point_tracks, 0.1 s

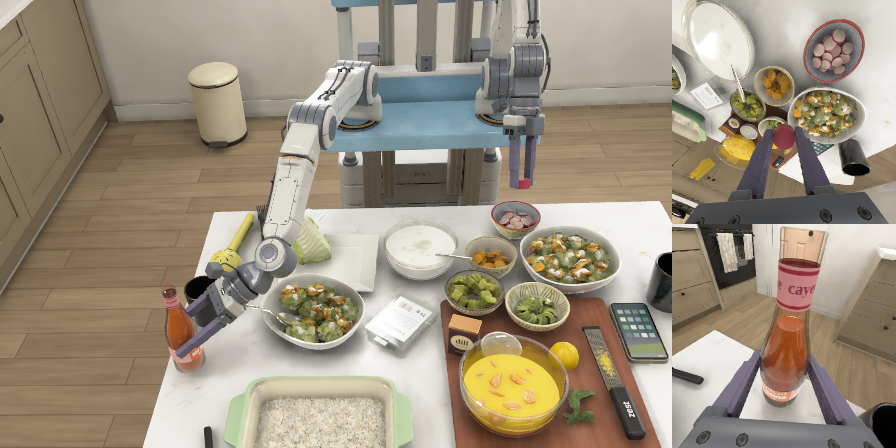R -301 219 1265, -77 63 6, -40 -55 73, 62. L 388 -90 1384, 2 97 23, 86 -14 49, 30. Camera 1035, -6 -78 -62
0: (225.5, 297.9, 1.258)
1: (182.7, 352.1, 1.235)
2: (173.0, 323.1, 1.295)
10: (522.9, 122.3, 1.356)
11: (528.9, 178.9, 1.396)
12: (511.7, 181.4, 1.371)

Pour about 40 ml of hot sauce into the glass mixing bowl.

0: (221.2, 276.1, 1.223)
1: (176.2, 329.5, 1.203)
2: (167.7, 304.4, 1.255)
10: (523.0, 122.3, 1.356)
11: (528.2, 178.9, 1.395)
12: (512.6, 181.2, 1.373)
